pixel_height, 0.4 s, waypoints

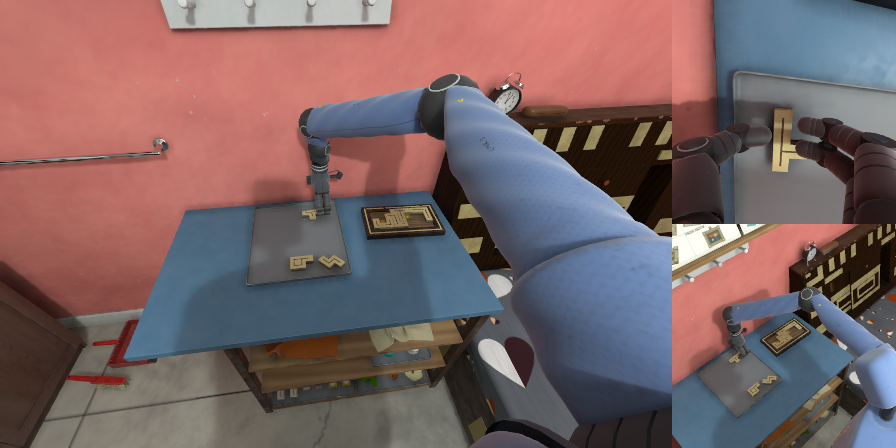R -60 696 843, -1 100 0, 20 0 -98, 29, tips 0 -26 159, 15 25 161, -15 25 160. Base. Camera 732, 0 68 73, 100 0 0

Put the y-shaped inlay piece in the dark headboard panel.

R320210020i500500500m500500500
